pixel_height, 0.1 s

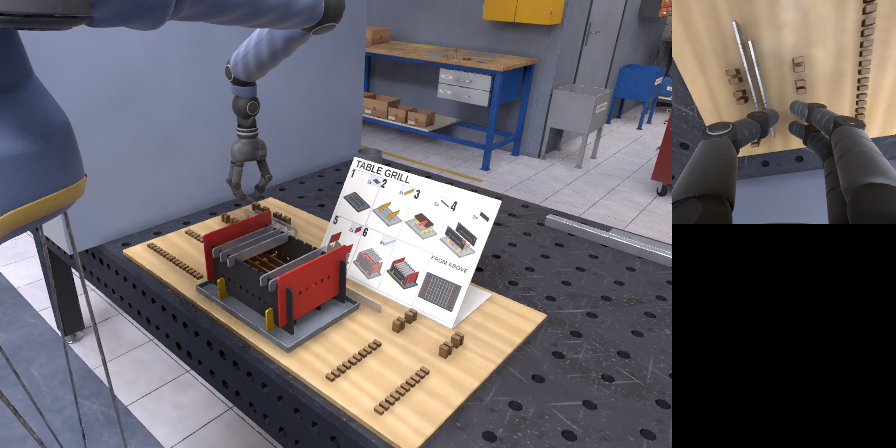R -240 604 1437, 0 100 -1, -83 -1 -55, 12, tips 0 -18 177, 15 17 178, -15 17 179. Base. Camera 725, 1 44 90, 100 -2 0

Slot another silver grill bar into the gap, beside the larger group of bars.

R247194102501484500500t500500500i500500500m500500500 B500500500
